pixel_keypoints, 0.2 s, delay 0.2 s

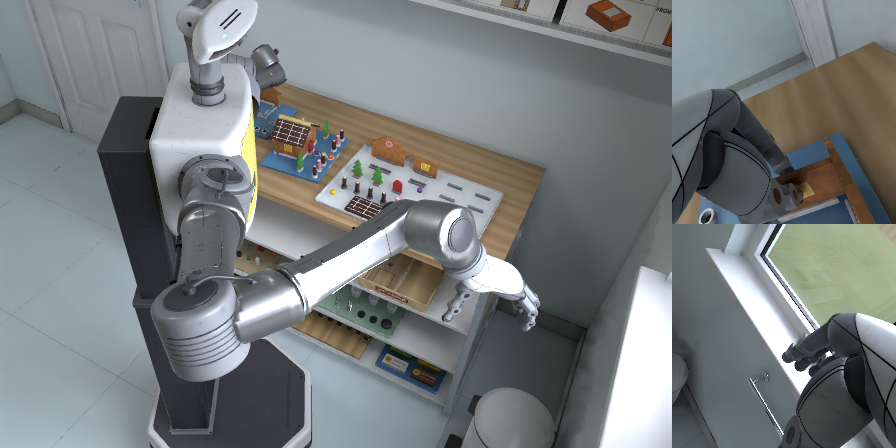R 245 145 976, -4 72 69, 100 1 5, 104, tips 9 -10 133, 25 112 135, 7 113 135, -11 113 131. L -345 -508 2245, -2 57 82, 92 33 -20, 0, tips 17 -39 134, 19 -57 136, 7 -48 68, -11 -47 60. Base. Camera 1265, 4 -72 -69

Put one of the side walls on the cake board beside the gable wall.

R663556500t500500500 L405265502412303501406299502t500501500i500499500m500500500r500500500 B500500500
